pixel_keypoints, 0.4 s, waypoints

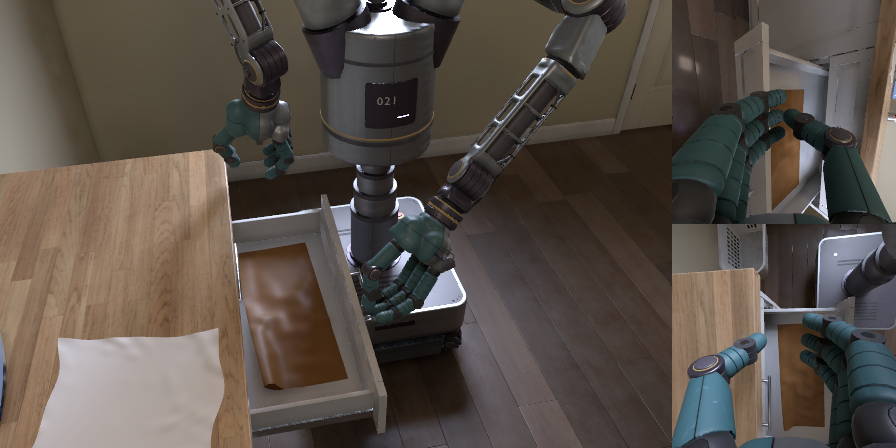R -213 -165 1591, -19 49 85, 97 -2 23, 59, tips 0 -45 232, 37 43 235, 0 42 234, -37 43 235. L 88 179 1405, -59 80 10, -71 -45 -54, 0, tips 0 13 232, 37 -8 234, 0 -12 235, -37 -9 234. Camera 1831, -2 -77 -63

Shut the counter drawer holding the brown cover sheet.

R421359500399401500434402501t500500500i500500500m500500500r500500500 L574560508538618506544624506t500497499i500500500m500503499r500500500
